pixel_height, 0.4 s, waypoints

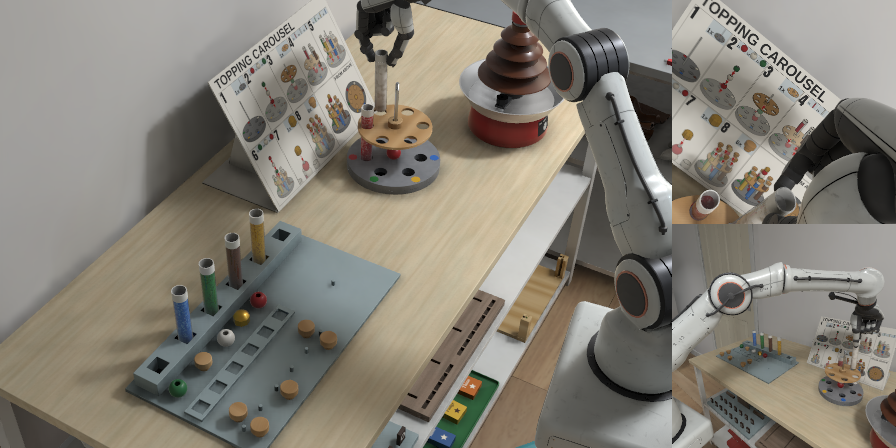R 97 1047 1729, -2 100 -1, -90 -2 43, 8, tips 19 46 176, 22 88 178, 9 64 89, -15 61 79, -31 60 72. Base. Camera 1290, 0 66 76, 100 0 0

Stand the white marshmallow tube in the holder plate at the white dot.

R381059232500500501492t502511497i501489497m500499500r500500500l501500500 B500500500
